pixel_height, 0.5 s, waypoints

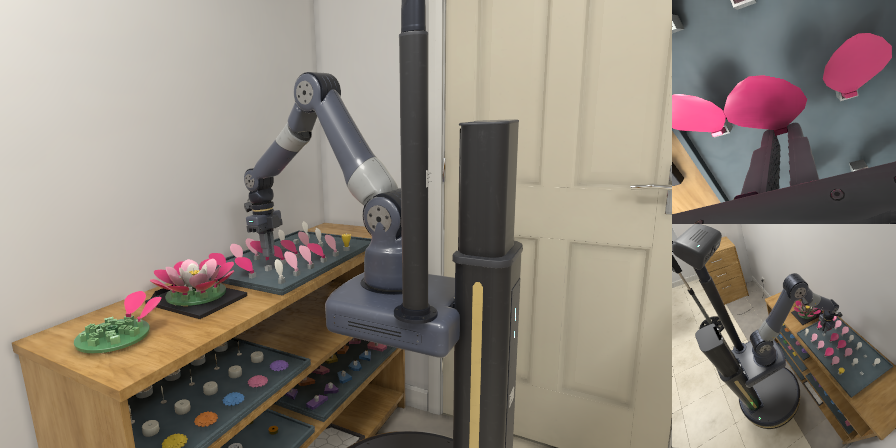R -223 396 1377, 6 100 -3, 54 0 84, 11. Base. Camera 468, -1 22 97, 100 4 0

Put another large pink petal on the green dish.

R253233143500469500497 B500500500
